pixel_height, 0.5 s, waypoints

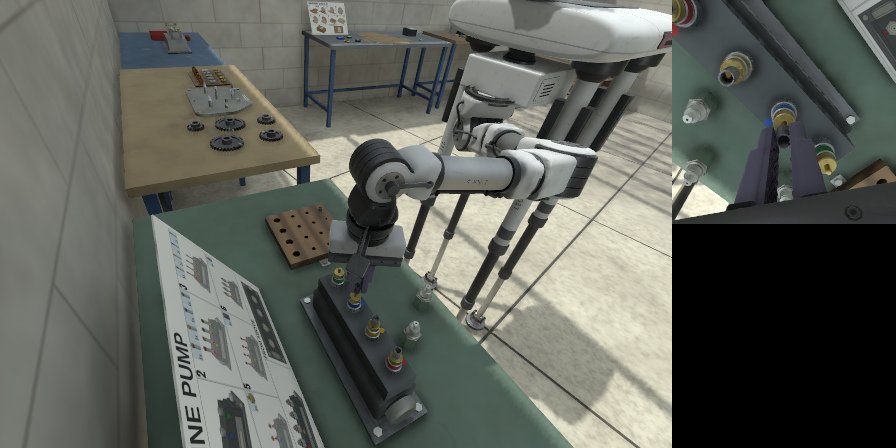R 71 424 353, 0 100 0, -100 0 3, 11. Base. Camera 596, 5 64 77, 100 -8 0

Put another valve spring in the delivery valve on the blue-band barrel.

R356288159500500500489
